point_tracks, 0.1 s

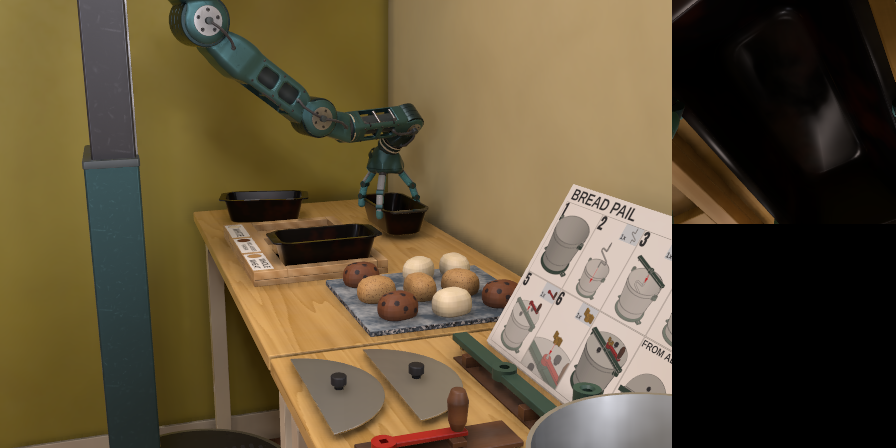R 129 -46 2076, 1 97 24, 72 16 -68, 147, tips 0 -82 152, 76 44 150, -65 38 153. Base. Camera 529, -1 -97 -24
0: (384.6, 160.1, 2.047)
1: (360.7, 201.1, 2.132)
2: (409.3, 210.3, 2.020)
3: (0.000, -0.082, 0.152)
4: (0.076, 0.044, 0.150)
5: (-0.065, 0.038, 0.153)
base: (0.000, 0.000, 0.000)

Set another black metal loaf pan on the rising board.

0: (384.5, 147.8, 2.039)
1: (362.7, 189.8, 2.119)
2: (407.1, 197.6, 2.017)
3: (0.000, -0.080, 0.152)
4: (0.064, 0.037, 0.154)
5: (-0.056, 0.032, 0.156)
